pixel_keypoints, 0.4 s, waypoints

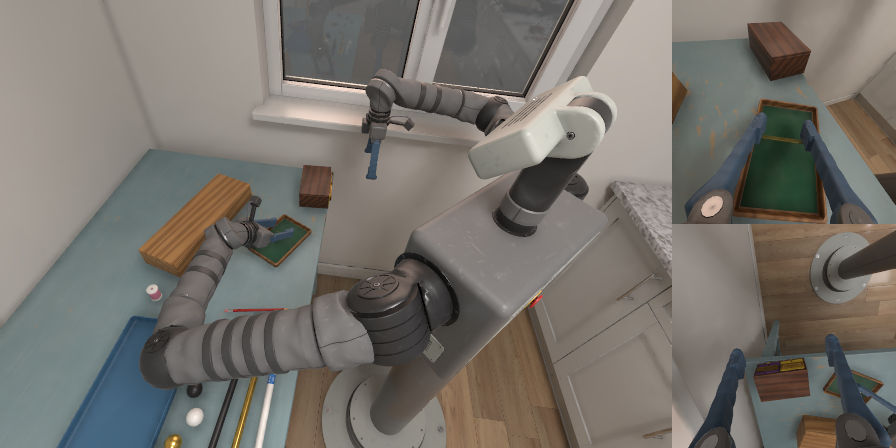R 114 -202 1106, -7 67 74, -3 74 -67, 124. L -176 12 1068, 42 -8 91, 82 46 -34, 55. Camera 1678, 7 -67 -74

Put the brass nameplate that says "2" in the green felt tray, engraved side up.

R539359500 L423520513454521513439506510
